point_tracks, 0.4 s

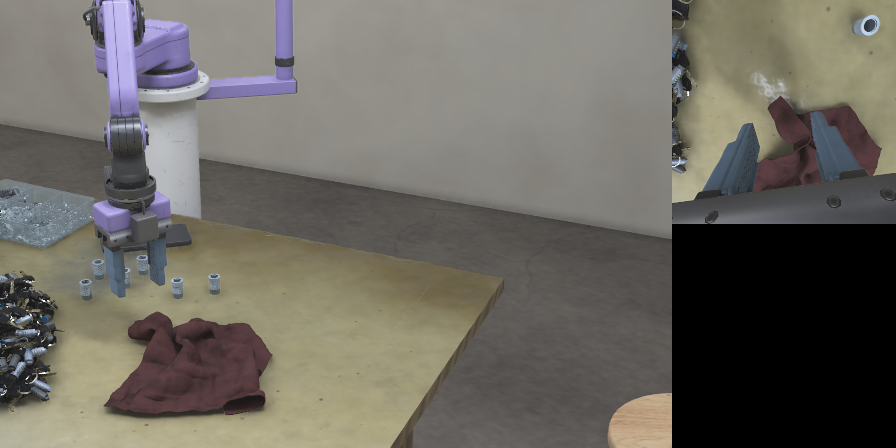R -280 80 1582, 0 91 41, 81 -24 54, 51. Camera 1568, 1 -91 -41
0: (130.7, 201.4, 1.532)
1: (113.8, 286.3, 1.563)
2: (159.1, 272.9, 1.601)

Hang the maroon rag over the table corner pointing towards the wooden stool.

0: (131.0, 207.5, 1.534)
1: (113.4, 292.2, 1.564)
2: (158.7, 279.0, 1.603)
